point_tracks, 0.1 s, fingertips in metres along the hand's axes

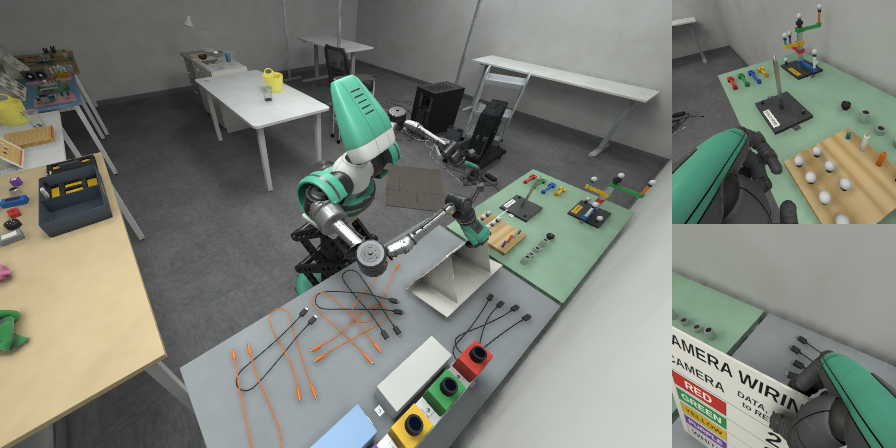R 506 46 1035, 17 32 93, 71 61 -34, 0, tips 16 40 123, 21 53 126, 5 51 123, -13 47 122, -28 49 110. L 657 -183 1343, 21 94 26, -89 29 -34, 17, tips 17 -25 106, 17 -70 108, 6 -44 74, -10 -40 66, -21 -39 60. Base. Camera 1748, 2 -74 -68
0: (482.3, 225.5, 0.923)
1: (469.5, 233.9, 1.038)
2: (474.3, 237.3, 1.031)
3 thumb: (0.016, 0.040, 0.123)
4 index: (0.021, 0.053, 0.126)
5 middle: (0.005, 0.051, 0.123)
6 ring: (-0.013, 0.047, 0.122)
7 little: (-0.028, 0.049, 0.110)
10: (469.9, 159.8, 1.311)
11: (469.1, 185.8, 1.337)
12: (474.7, 183.9, 1.349)
13 thumb: (0.017, -0.025, 0.106)
14 index: (0.017, -0.070, 0.108)
15 middle: (0.006, -0.044, 0.074)
16 ring: (-0.010, -0.040, 0.066)
17 little: (-0.021, -0.039, 0.060)
base: (0.000, 0.000, 0.000)

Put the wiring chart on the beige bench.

0: (479.6, 214.5, 0.915)
1: (468.5, 225.7, 1.028)
2: (473.5, 228.9, 1.021)
3 thumb: (0.020, 0.075, 0.104)
4 index: (0.018, 0.026, 0.112)
5 middle: (0.005, 0.043, 0.119)
6 ring: (-0.012, 0.042, 0.119)
7 little: (-0.027, 0.049, 0.110)
10: (469.8, 159.8, 1.312)
11: (469.0, 185.8, 1.337)
12: (474.7, 183.9, 1.350)
13 thumb: (0.017, -0.024, 0.106)
14 index: (0.017, -0.069, 0.108)
15 middle: (0.006, -0.043, 0.074)
16 ring: (-0.010, -0.041, 0.065)
